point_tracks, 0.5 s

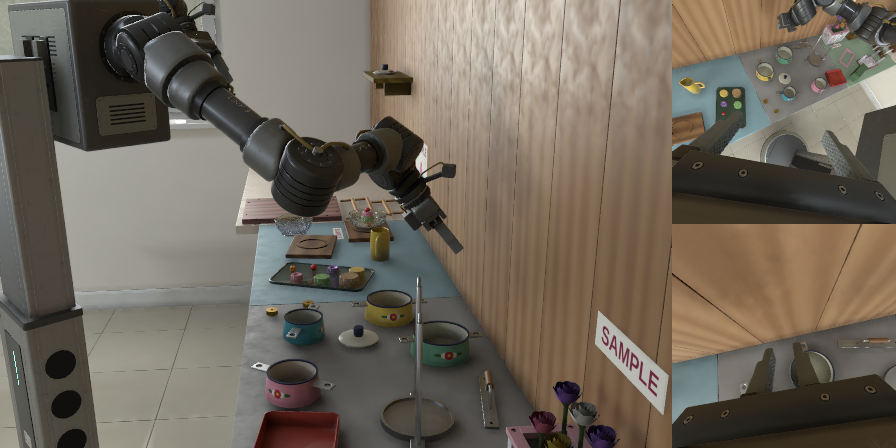R 238 40 1395, 63 74 24, 6 26 -96, 26. L -290 -334 1590, 49 86 -16, -56 17 -81, 110. Base. Camera 659, -2 -96 -28
0: (417.1, 198.5, 1.367)
1: (450.5, 239.8, 1.417)
2: (455.5, 246.3, 1.373)
10: (184.8, 34.9, 1.609)
11: (187.7, 77.3, 1.537)
12: (227.9, 77.6, 1.643)
base: (0.000, 0.000, 0.000)

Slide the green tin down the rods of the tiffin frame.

0: (421.3, 229.5, 1.400)
1: (456.9, 272.5, 1.432)
2: (453.5, 281.3, 1.390)
10: (184.8, 35.0, 1.609)
11: (187.7, 77.3, 1.537)
12: (227.9, 77.6, 1.642)
